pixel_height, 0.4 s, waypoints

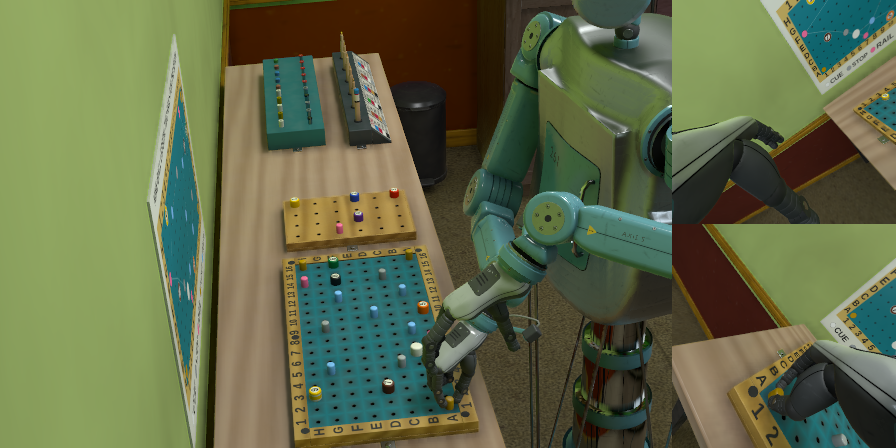R 116 1145 1348, -6 100 -3, -91 -6 -41, 4, tips 15 33 124, 16 58 125, 7 45 64. L 126 861 1104, 0 100 0, 97 0 25, 96, tips 15 12 123, 21 -106 124, 4 -106 125. Base. Camera 1189, -3 51 86, 100 6 0

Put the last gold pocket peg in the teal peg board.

R448399041500500500502t500499500i500501500m500500500 L471352328 B500500500
